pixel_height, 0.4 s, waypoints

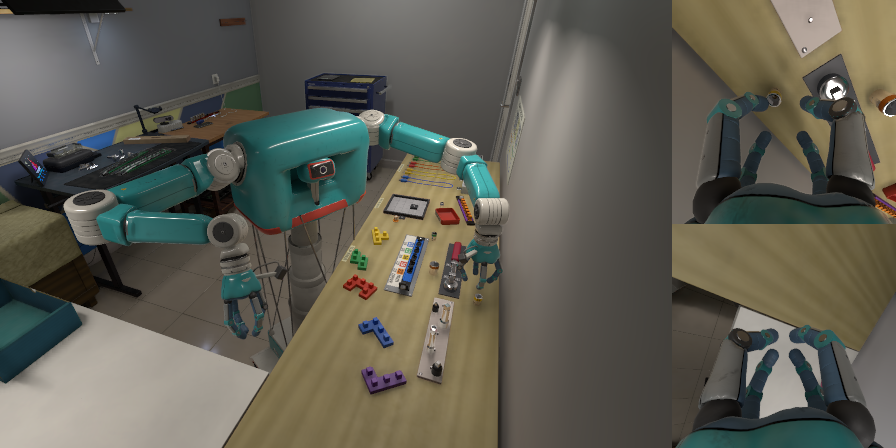R -190 578 530, 17 88 -43, -63 -24 -74, 22, tips 0 -18 123, 17 0 123, 0 17 123, -18 0 123. L 389 663 786, 2 100 -2, -98 3 18, 49, tips 0 32 123, 31 0 123, 0 -31 123, -31 0 123. Base. Camera 745, -1 52 85, 100 2 0

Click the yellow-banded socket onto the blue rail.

R249328168500500500501t500500500i500500500m500500500r500500500 L480286059503502502499t500500500i500500500m500499500r500500500 B500500500
